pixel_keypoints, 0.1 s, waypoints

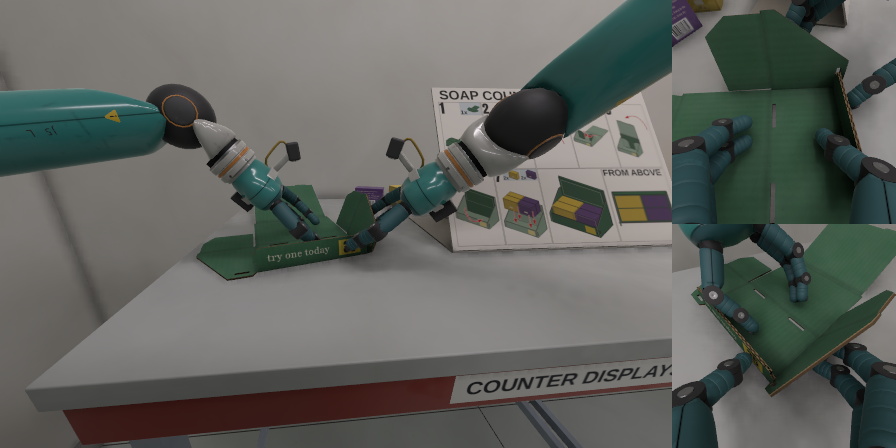R 43 12 365, -70 51 50, 36 -36 86, 69, tips 0 -42 145, 12 49 145, -12 38 146. L -40 14 387, 63 61 48, 29 39 -88, 66, tips 0 42 146, 12 -41 146, -12 -41 147. Base. Head 7 19. Camera 159, 0 -95 -32

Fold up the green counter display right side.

R583445498511526505522498479t500500500i500489501m500503500 L424457519482546510472511519t500501500i500499500m500500502 B500500500 E498500
